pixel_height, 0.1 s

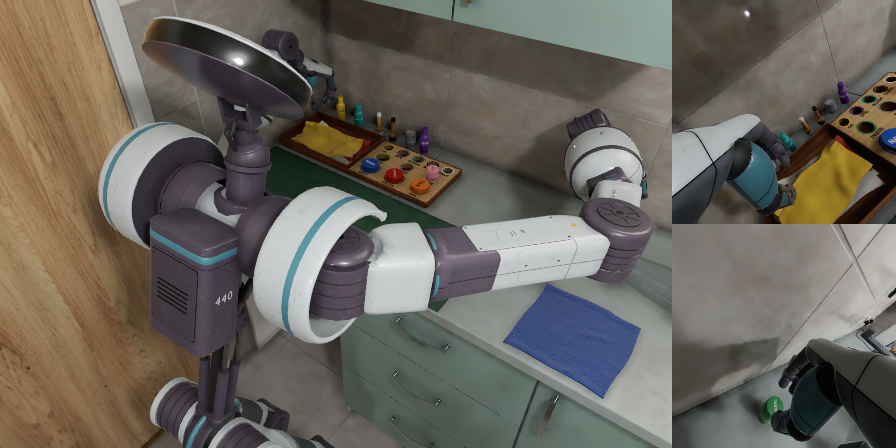R 690 913 1094, 0 100 0, 99 0 -13, 39, tips 21 29 153, 30 88 155, 6 88 154. L -89 838 1553, 0 100 1, -77 0 -64, 31, tips 21 -32 153, 30 -84 155, 6 -84 154. Base. Camera 1004, -3 66 75, 100 5 0

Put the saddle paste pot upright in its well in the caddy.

R611199091500500500505t500497500i500502500m500502500 L320101166500500500501t500500500i500500500m500500500 B500500500
